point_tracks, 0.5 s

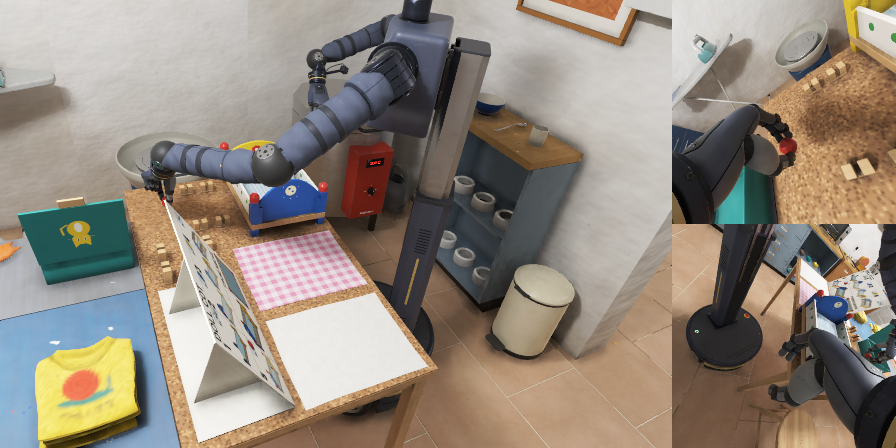R -54 -368 1708, -11 80 58, 21 59 -78, 48, tips 15 15 124, 23 78 125, 7 78 125, -10 40 66, -21 39 60. L -481 -70 1335, -11 81 58, 54 54 -65, 20, tips 15 -30 124, 24 -64 126, 6 -65 124, -10 -41 57, -22 -41 52. Base. Camera 859, 11 -81 -58
0: (323.3, 90.0, 1.638)
1: (318.5, 118.0, 1.735)
2: (322.0, 126.0, 1.682)
3: (0.015, 0.015, 0.124)
4: (0.023, 0.078, 0.125)
5: (0.007, 0.078, 0.125)
6: (-0.010, 0.040, 0.066)
7: (-0.021, 0.039, 0.060)
10: (161.8, 161.1, 1.266)
11: (168.2, 201.9, 1.322)
12: (163.9, 194.8, 1.348)
13: (0.015, -0.030, 0.124)
14: (0.024, -0.064, 0.126)
15: (0.006, -0.065, 0.124)
16: (-0.010, -0.041, 0.057)
17: (-0.022, -0.041, 0.052)
base: (0.000, 0.000, 0.000)

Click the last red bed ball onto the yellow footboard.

0: (323.4, 90.0, 1.638)
1: (318.6, 118.0, 1.735)
2: (322.0, 126.0, 1.682)
3: (0.015, 0.016, 0.124)
5: (0.006, 0.079, 0.126)
6: (-0.010, 0.041, 0.065)
10: (191.6, 130.6, 1.296)
11: (195.9, 170.5, 1.357)
12: (193.0, 166.5, 1.373)
13: (0.018, -0.048, 0.118)
14: (0.022, -0.054, 0.122)
15: (0.006, -0.057, 0.122)
16: (-0.011, -0.043, 0.055)
17: (-0.021, -0.041, 0.052)
